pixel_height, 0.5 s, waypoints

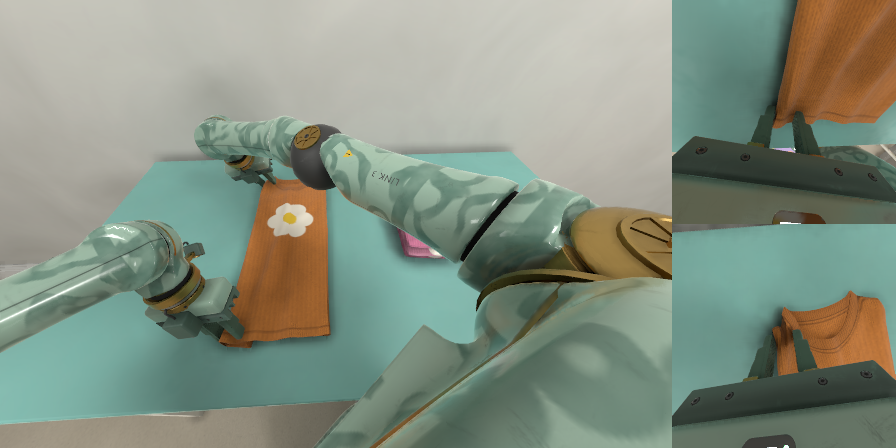R -207 423 544, 21 89 41, 97 -25 4, 26. L -191 426 119, 24 96 -16, 97 -23 6, 26. Base. Head -41 49. Camera 450, 0 75 66, 100 0 0

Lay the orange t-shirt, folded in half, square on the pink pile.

R264172055500500515524 L221326053499500515522 B500500500
